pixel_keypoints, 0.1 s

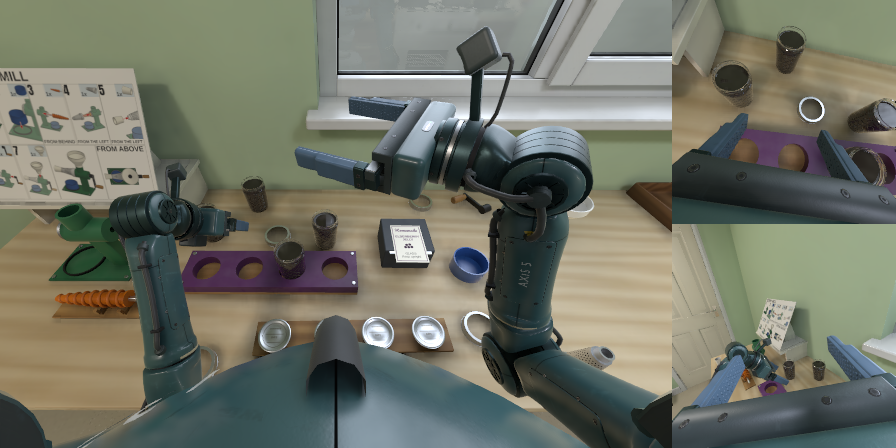R -1 -112 305, -86 -32 40, 50 -70 51, 110. L -252 3 563, 6 7 100, 100 6 -6, 92. Base. Head 0 47. Camera 563, 0 -68 -73

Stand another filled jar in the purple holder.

R600390501 L336484537392490540342493520 B500500500 E501500
